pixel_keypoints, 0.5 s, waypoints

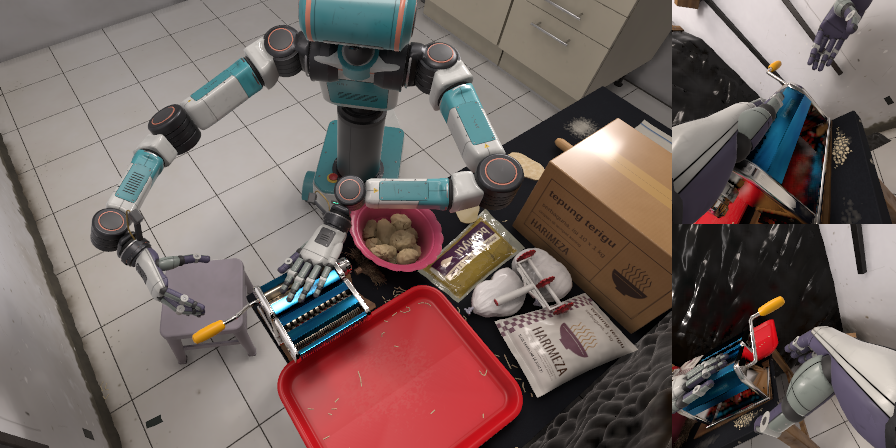R -283 126 951, 90 16 40, 8 85 -52, 93, tips 15 -10 122, 21 103 119, 4 105 123, -13 104 120, -29 97 101. L -64 129 1018, -20 85 48, 43 -37 82, 26, tips 55 -104 74, 27 -140 92, 4 -150 96, -17 -142 92, -39 -120 81. Camera 976, 0 -56 -83

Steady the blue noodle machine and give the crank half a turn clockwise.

R304577455367567469364625469t500515500i500486504m500484500r500485499l501486505 L481532516476586519470597533t500500500i500500500m506528522r500502503l497515513
